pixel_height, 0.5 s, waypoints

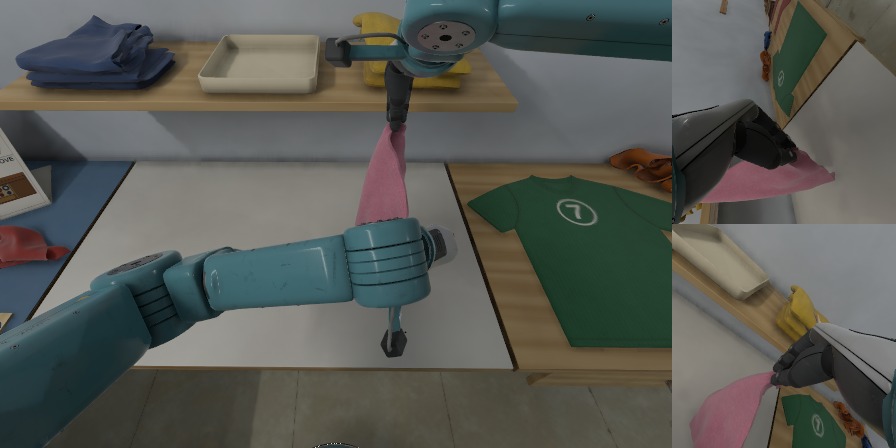R 84 238 405, 1 99 14, 12 -14 98, 0, tips 13 37 126, 19 53 126, 4 52 127. L 107 397 275, -20 84 51, -93 0 -36, 0, tips 13 -36 125, 20 -47 125, 5 -49 125. Base. Head 0 50. Camera 606, 0 76 65, 100 0 0

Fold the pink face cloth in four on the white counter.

R398123357499473500499t504527490i500486494m501490495 L409262219493506498500t505476491i500513494m500508496 B500500500 E500499
